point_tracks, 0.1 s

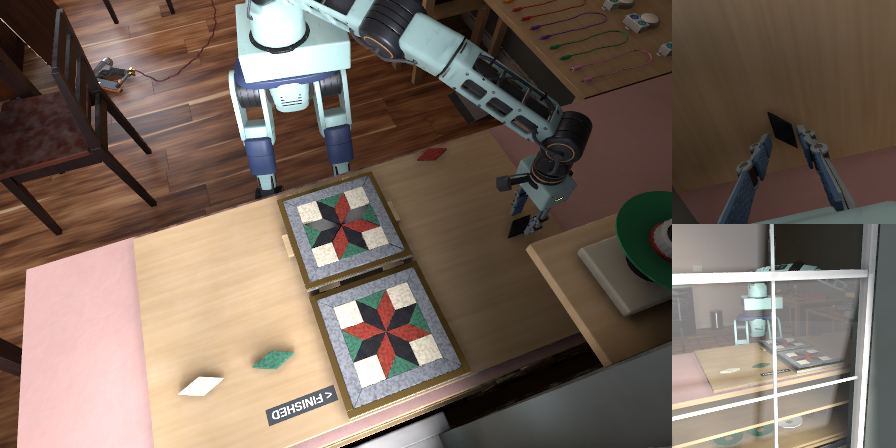R 432 -14 933, 15 47 87, -36 -80 49, 44. Base. Camera 870, -4 -51 -86
0: (538.3, 188.3, 0.829)
1: (532.0, 228.0, 0.918)
2: (515.6, 205.8, 0.949)
base: (0.000, 0.000, 0.000)

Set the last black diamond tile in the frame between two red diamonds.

0: (538.2, 188.5, 0.830)
1: (532.0, 228.1, 0.919)
2: (515.6, 206.0, 0.950)
